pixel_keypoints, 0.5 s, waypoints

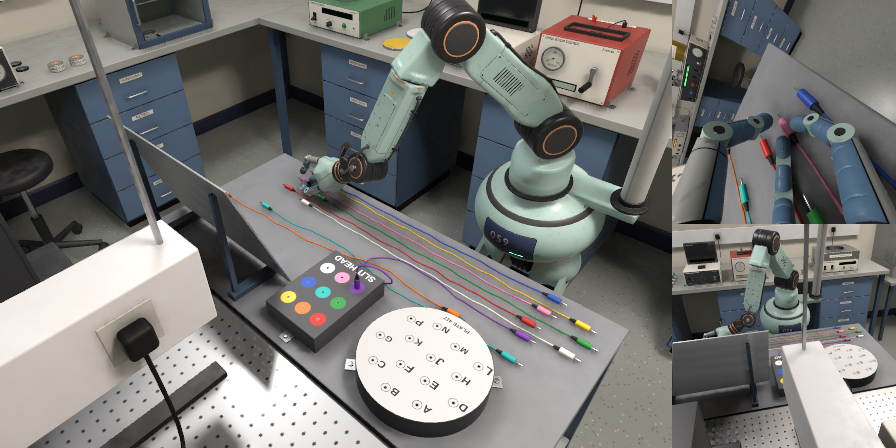R -77 -124 1347, -60 4 80, 40 88 26, 21, tips 0 -23 147, 15 8 146, -15 8 146. Base. Camera 766, -4 -78 -63

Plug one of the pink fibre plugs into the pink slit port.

R497425503468421502475444503i502507503m499509503 B500500500
